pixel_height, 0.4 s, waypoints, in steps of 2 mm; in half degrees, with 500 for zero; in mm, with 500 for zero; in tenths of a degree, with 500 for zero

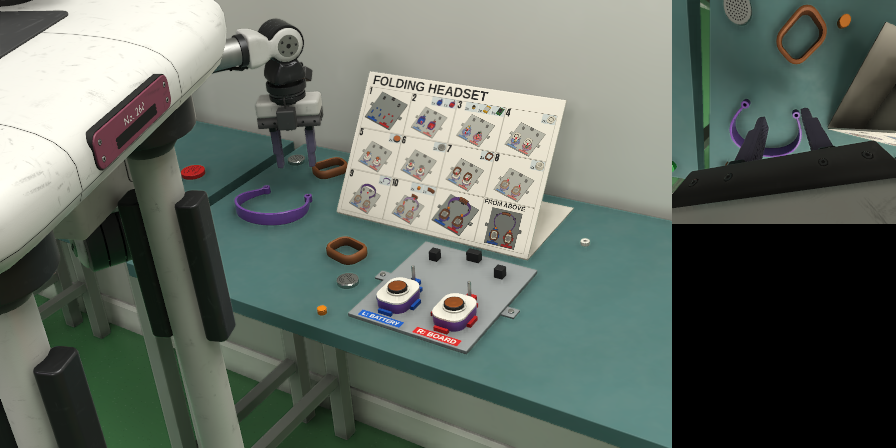R -150 736 1544, 0 100 -1, 100 0 -10, 47. Base. Camera 1546, -5 49 87, 99 10 0

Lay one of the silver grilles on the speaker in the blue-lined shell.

R293140394501500500500 B500500500
